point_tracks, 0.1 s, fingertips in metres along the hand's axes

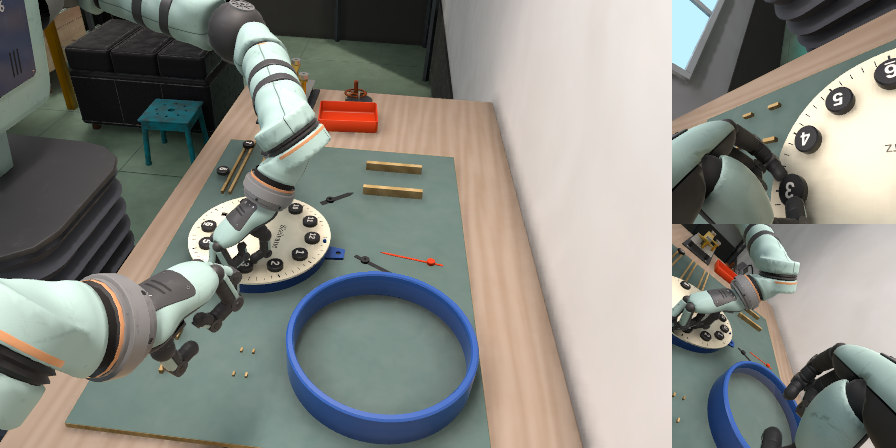R -106 94 448, 16 61 77, 55 -70 44, 17, tips 14 18 90, 14 60 92, 5 37 62. L -125 62 718, 9 76 64, 84 -40 36, 10, tips 15 -22 91, 15 -53 92, 6 -38 53. Base. Camera 520, 3 -80 -60
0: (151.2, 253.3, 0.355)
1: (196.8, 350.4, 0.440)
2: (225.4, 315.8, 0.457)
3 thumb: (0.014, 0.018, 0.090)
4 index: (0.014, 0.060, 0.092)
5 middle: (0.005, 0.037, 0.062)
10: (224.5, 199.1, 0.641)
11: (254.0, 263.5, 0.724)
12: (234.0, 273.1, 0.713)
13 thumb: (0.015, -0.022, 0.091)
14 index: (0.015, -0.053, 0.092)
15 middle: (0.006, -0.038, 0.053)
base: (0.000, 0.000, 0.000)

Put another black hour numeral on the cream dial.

0: (152.0, 253.4, 0.355)
1: (197.3, 350.6, 0.440)
2: (225.9, 316.0, 0.457)
3 thumb: (0.013, 0.018, 0.090)
4 index: (0.013, 0.060, 0.092)
10: (225.4, 205.4, 0.648)
11: (251.2, 270.1, 0.729)
12: (238.1, 276.3, 0.722)
13 thumb: (0.018, -0.043, 0.079)
14 index: (0.019, -0.033, 0.079)
15 middle: (0.006, -0.037, 0.053)
